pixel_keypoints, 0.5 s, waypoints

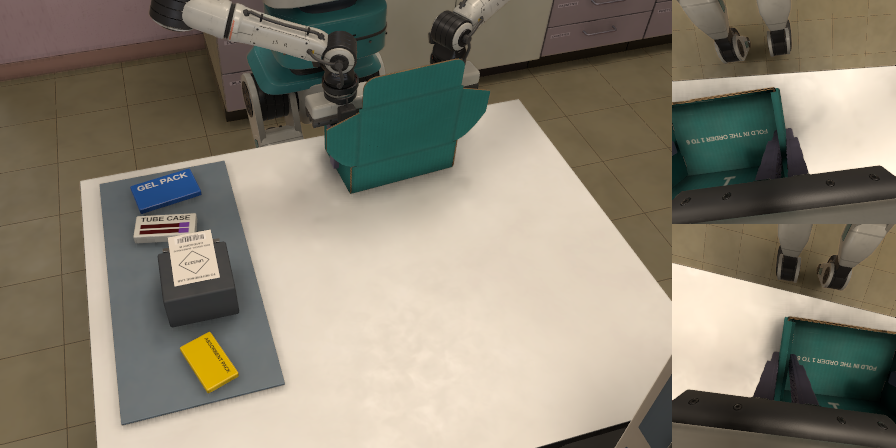R 11 -135 1498, 1 68 73, 94 -27 23, 19. L 220 -185 1547, 1 69 72, 94 -26 24, 9. Base. Camera 1030, 0 -68 -73

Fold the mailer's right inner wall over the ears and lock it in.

R503336500497406501508402499 L606303500606370500596373501 B500500500
